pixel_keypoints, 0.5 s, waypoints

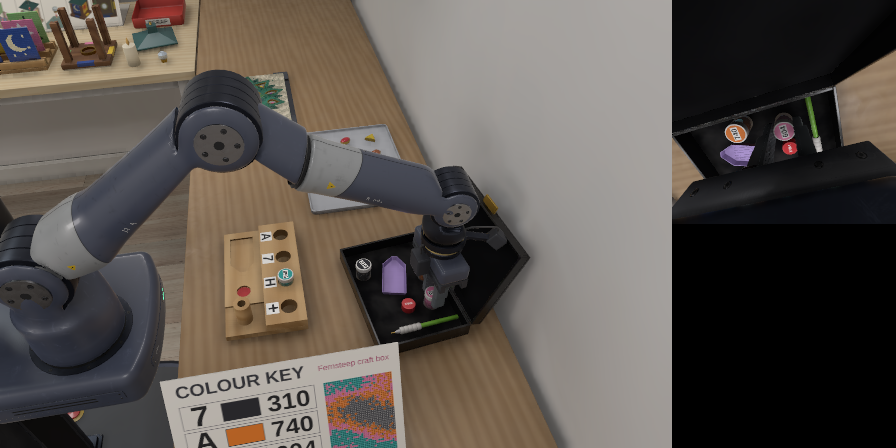R 170 120 899, 3 71 70, 28 67 -69, 27. Base. Camera 758, -2 -71 -70

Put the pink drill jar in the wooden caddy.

R585509465574569468583596471 B500500500
